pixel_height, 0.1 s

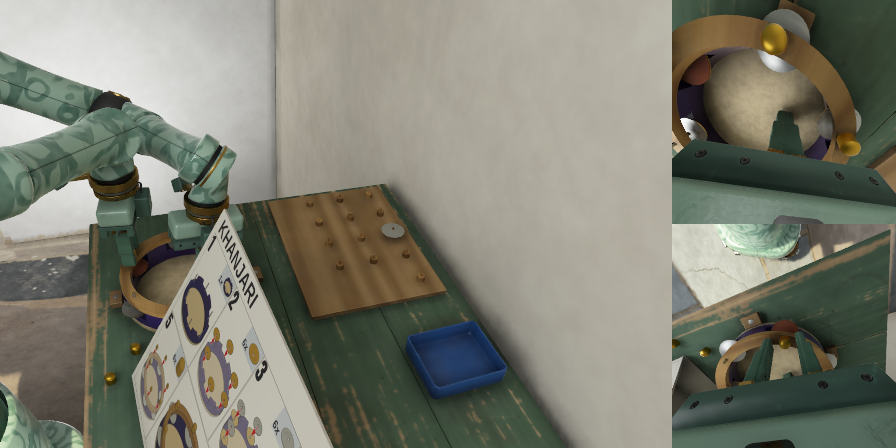R -300 611 683, -1 100 1, -19 -1 98, 32. L -185 663 689, -9 99 -10, 89 12 44, 0. Base. Camera 676, 4 62 79, 100 -6 0

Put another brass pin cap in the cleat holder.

R130250065500500500468 L204277004500500500500 B500500500
